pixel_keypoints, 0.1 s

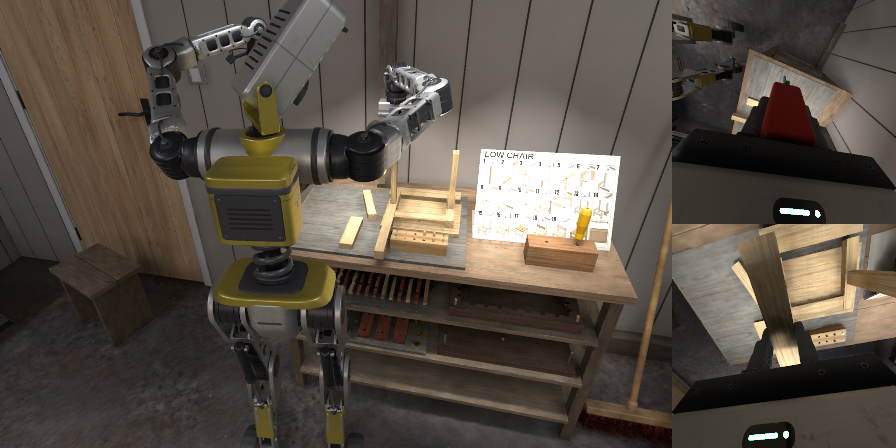R 200 -295 1482, 5 85 53, 97 9 -24, 29. L -222 -388 1379, 6 85 52, 10 -53 84, 42. Base. Camera 1620, -4 -85 -53

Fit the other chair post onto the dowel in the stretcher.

R559318503552371502563372503 L423254499431311496427318503 B500500500
